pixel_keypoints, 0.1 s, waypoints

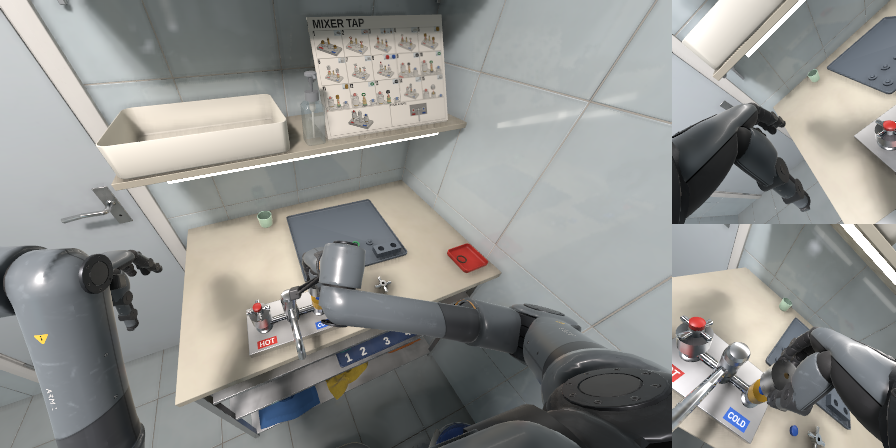R -48 145 613, -1 72 69, -41 -64 65, 42, tips 17 16 124, 26 74 125, 6 74 124, -14 43 56. L -368 131 461, 0 73 68, 26 65 -71, 96, tips 17 13 122, 29 -106 123, 6 -107 125, -18 -107 121. Base. Camera 681, 0 -73 -68

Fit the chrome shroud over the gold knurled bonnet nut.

R478546524483601529477580513t505539488i498480495m500481494r500500500 L265538501296643501314565501 B500500499
